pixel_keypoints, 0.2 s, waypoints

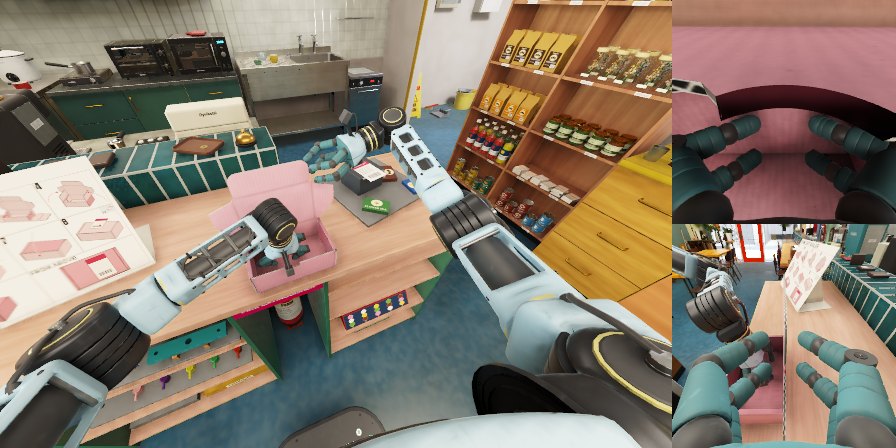R -54 -136 548, -88 48 -4, -39 -65 65, 27, tips 19 -22 130, 19 21 130, -19 20 130, -19 -21 131. L -150 91 642, -13 45 88, -92 27 -28, 38, tips 19 28 113, 19 -27 112, -19 -28 113, -19 28 112. Base. Head -20 45. Camera 1386, 0 -71 -71

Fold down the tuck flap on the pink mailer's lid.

R510388478468427493464415472t500508499i500490498m500490498r500510498 L443526510436554507459543511t500505503i500492503m500500500r500500500 B500500500
